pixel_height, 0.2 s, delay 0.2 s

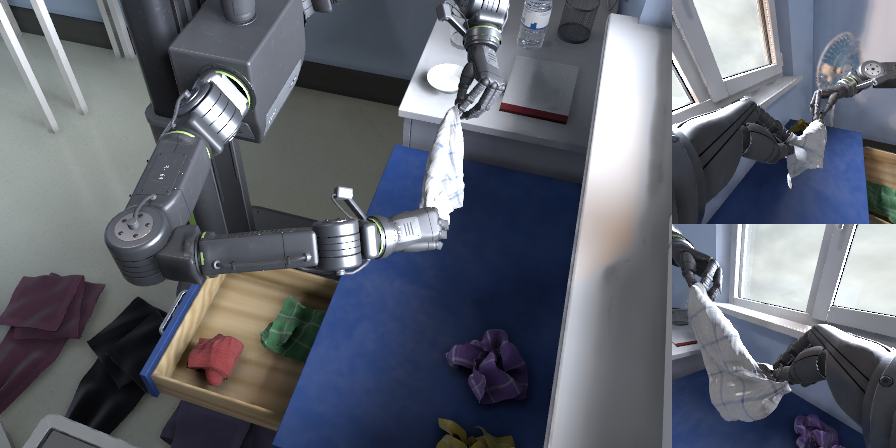R 131 831 692, 38 73 57, 90 -42 -6, 0, tips 11 35 105, 18 44 106, 2 43 107, -11 39 102, -24 40 92. L 192 759 878, -46 78 -42, -44 21 87, 0, tips 12 -36 104, 20 -42 105, 2 -38 106, -10 -38 102, -23 -40 92. Base. Camera 1217, -2 77 64, 100 3 0

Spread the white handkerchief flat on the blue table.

R430220361514488511500t503522491i499488495m502491495r500501500l500501500 L460097482502494469500t502480490i496512495m502506497r500500500l500500500 B500500500
